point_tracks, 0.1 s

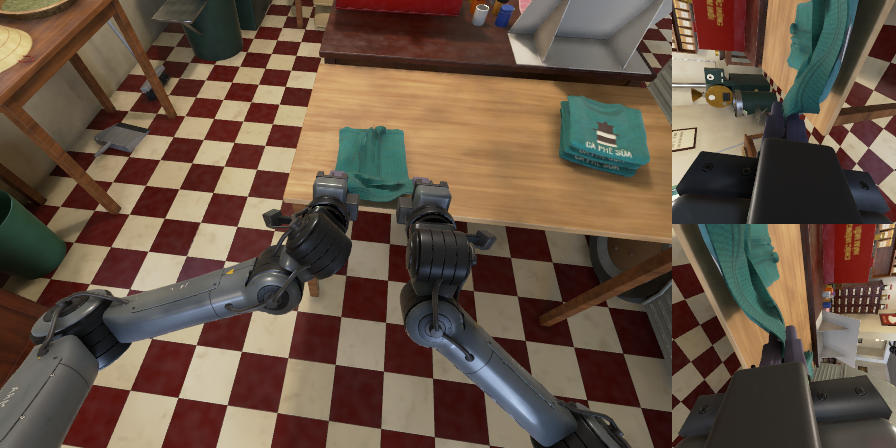R 155 -69 589, 11 -53 84, 6 -84 -54, 7. L 2 -82 597, 12 -53 84, -5 84 54, 6. Base. Head 8 58. Camera 1436, 0 -53 -85
0: (427.6, 220.1, 0.488)
1: (417.6, 192.2, 0.596)
2: (420.6, 179.1, 0.581)
10: (327.0, 211.4, 0.497)
11: (335.7, 185.3, 0.604)
12: (336.4, 172.5, 0.590)
base: (0.000, 0.000, 0.000)
head: (0.139, 1.011)

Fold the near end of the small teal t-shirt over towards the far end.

0: (429.0, 218.5, 0.484)
1: (418.7, 191.3, 0.592)
2: (421.5, 178.7, 0.579)
10: (327.0, 210.1, 0.493)
11: (335.7, 184.5, 0.601)
12: (336.4, 171.9, 0.587)
head: (0.137, 1.011)
